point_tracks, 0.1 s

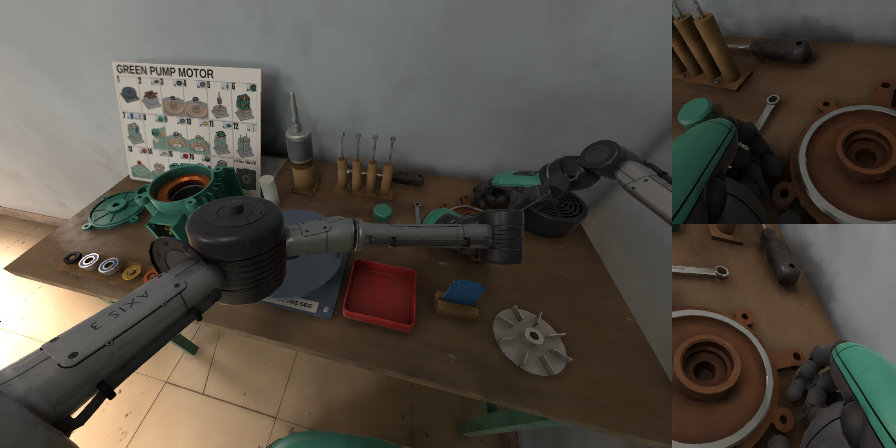R 371 -26 598, -6 71 70, -53 -62 58, 19, tips 16 23 106, 17 70 107, 6 44 75, -10 40 66, -21 39 60. L 246 35 549, 35 48 81, 52 62 -59, 19, tips 17 -23 106, 17 -71 108, 6 -44 74, -10 -40 66, -21 -39 60. Base. Camera 433, -3 -68 -73
0: (516.6, 169.6, 0.514)
1: (495.4, 217.1, 0.587)
2: (481.3, 207.6, 0.609)
3: (0.016, 0.023, 0.106)
4: (0.017, 0.070, 0.107)
5: (0.006, 0.044, 0.075)
6: (-0.010, 0.040, 0.066)
7: (-0.021, 0.039, 0.060)
10: (446.3, 211.0, 0.452)
11: (452.5, 244.7, 0.537)
12: (438.8, 233.2, 0.560)
13: (0.017, -0.023, 0.106)
14: (0.017, -0.071, 0.108)
15: (0.006, -0.044, 0.074)
16: (-0.010, -0.040, 0.066)
17: (-0.021, -0.039, 0.060)
base: (0.000, 0.000, 0.000)

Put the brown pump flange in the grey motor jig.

0: (515.8, 170.1, 0.515)
1: (494.8, 217.4, 0.588)
2: (480.6, 208.0, 0.611)
3: (0.016, 0.023, 0.107)
4: (0.016, 0.070, 0.107)
10: (446.0, 211.8, 0.454)
11: (452.2, 245.3, 0.539)
12: (438.5, 233.8, 0.562)
14: (0.016, -0.071, 0.108)
17: (-0.020, -0.039, 0.060)
